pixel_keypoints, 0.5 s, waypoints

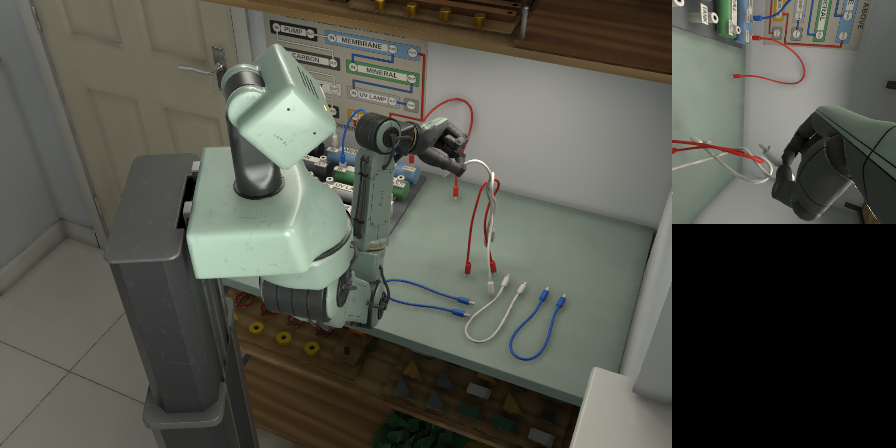R 281 -124 1573, 84 49 22, 14 -60 79, 0, tips 23 47 129, 25 64 130, 8 54 76, -13 52 68. Base. Camera 1249, -4 -76 -65

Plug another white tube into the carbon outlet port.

R579343475627391466628380468t504524484i505479486m500500501r500500500
